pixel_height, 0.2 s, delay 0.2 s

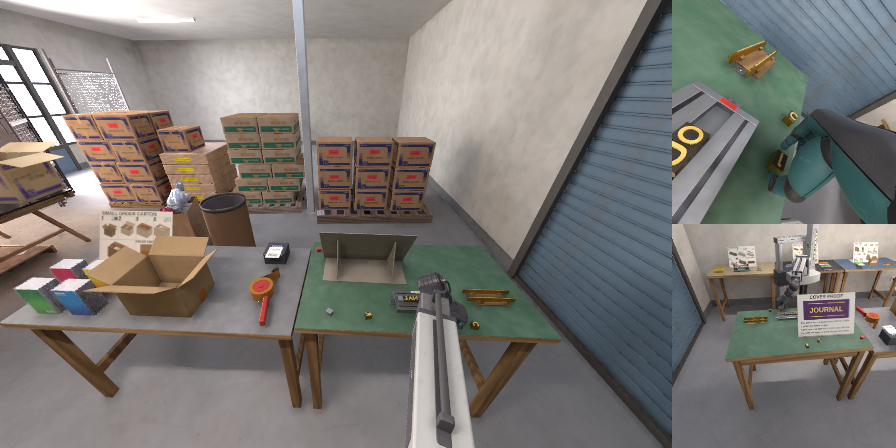R 435 761 551, 0 100 0, 99 0 -14, 20, tips 15 21 122, 16 74 123, 6 36 87, -9 32 78, -18 32 70. Base. Camera 786, 0 51 86, 100 0 0

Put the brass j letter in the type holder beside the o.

R448321025500500500488t500506500i500489499m500500500r500500499l500500501 B500500500
